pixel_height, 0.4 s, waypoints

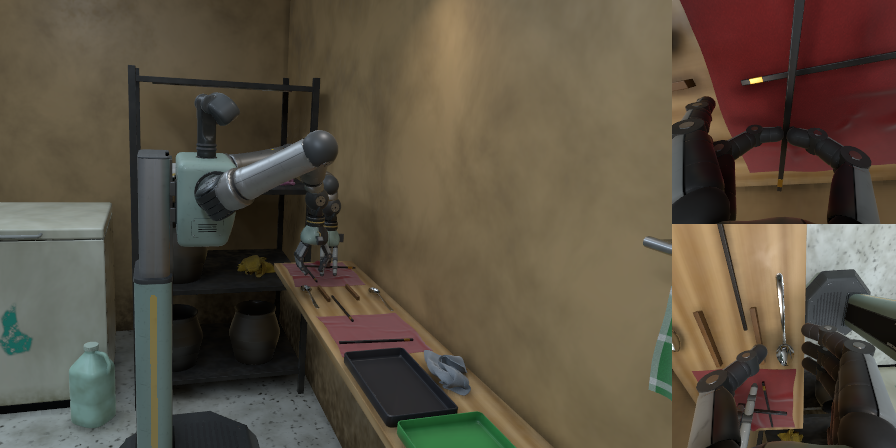R -43 578 1813, -1 100 0, -95 -1 -31, 40, tips 0 -29 145, 23 28 147, 0 28 147, -23 28 147. L 8 650 2049, 1 100 -7, -4 7 100, 2, tips 0 12 128, 23 -82 143, 0 -8 130, -23 -92 138. Base. Camera 691, 1 23 97, 100 -6 0

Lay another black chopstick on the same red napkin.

R312267113500500500501t500499501i500500500m500500500r500500500 L324266040502530501498t500497499i500500500m500505497r500500500 B500500500
